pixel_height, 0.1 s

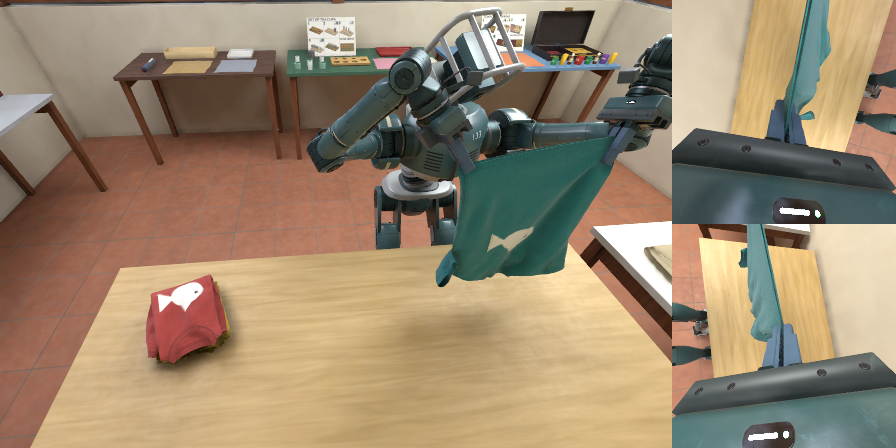R 259 339 518, 61 74 -26, 11 -41 -90, 3. L 562 345 555, -37 83 -41, -11 40 91, 3. Base. Camera 842, 0 70 72, 100 -1 0

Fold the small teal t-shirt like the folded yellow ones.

R465164502500500500501 L605157497500500500497 B498497500
